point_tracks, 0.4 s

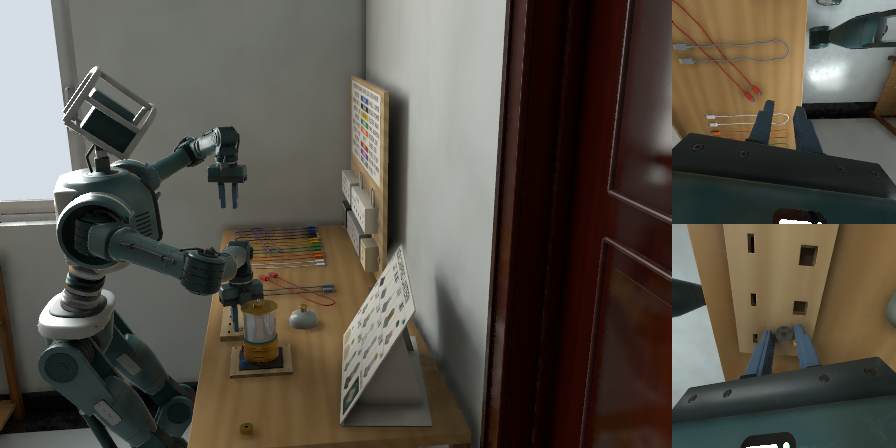R -253 275 1809, 1 96 29, 91 -13 39, 28. L -330 -61 2056, 1 96 29, -99 -3 14, 27. Base. Camera 805, -1 -96 -29
0: (239.7, 283.3, 1.775)
1: (233.4, 326.1, 1.800)
2: (250.4, 322.8, 1.818)
10: (226.0, 165.0, 2.022)
11: (220.9, 203.0, 2.059)
12: (235.5, 203.4, 2.053)
base: (0.000, 0.000, 0.000)

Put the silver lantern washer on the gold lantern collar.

0: (239.7, 282.0, 1.774)
1: (235.7, 324.4, 1.801)
2: (248.0, 322.1, 1.815)
